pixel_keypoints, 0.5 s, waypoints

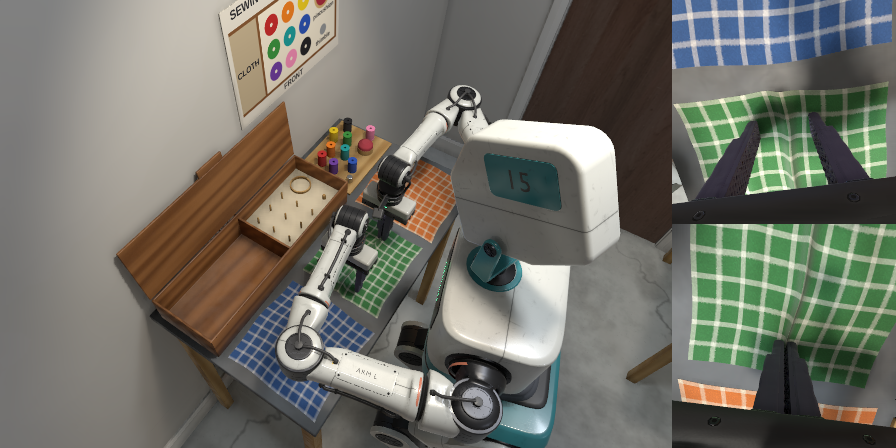R 130 28 1324, -1 58 82, -83 -46 31, 2. L 29 144 1240, -1 58 81, -83 -46 31, 57. Base. Camera 1107, 1 -58 -81

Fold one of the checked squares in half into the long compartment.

R550474501551518500542510502 L512546501499573500522592502
